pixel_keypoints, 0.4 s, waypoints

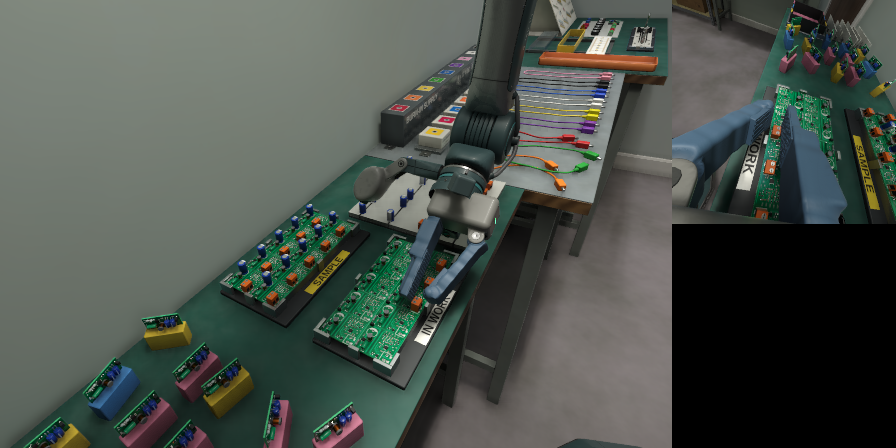R 100 87 496, -45 87 -22, -81 -29 50, 14. Base. Camera 424, -9 -80 -59

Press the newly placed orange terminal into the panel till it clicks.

R617485513596610513571596512 B500500500
